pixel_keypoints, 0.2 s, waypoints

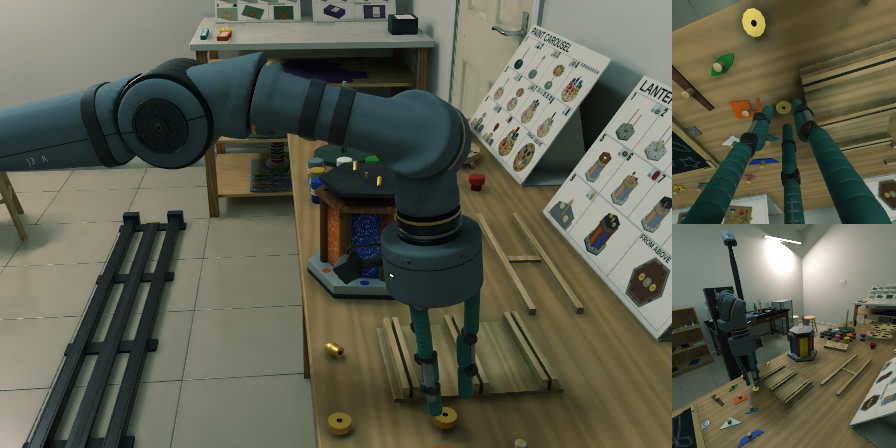R 120 184 751, 13 90 43, -50 -31 81, 34. Base. Camera 1360, 0 -90 -43

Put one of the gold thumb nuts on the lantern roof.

R599625509 B500500500
